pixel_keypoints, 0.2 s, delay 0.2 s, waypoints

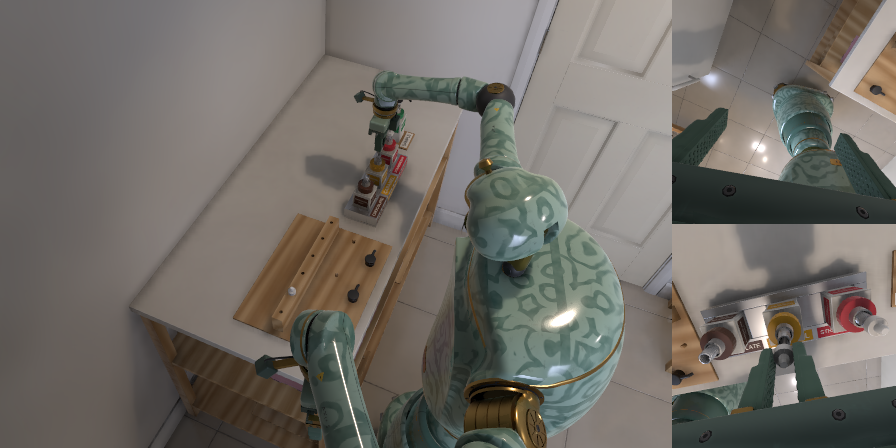R 130 -236 1614, -4 63 77, 39 -70 60, 19. L -23 288 905, -3 63 78, 15 -76 63, 110. Base. Camera 1292, 3 -63 -77

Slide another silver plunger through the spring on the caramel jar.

R547336505541389507545379503 L486712500491704500478817500 B500500500
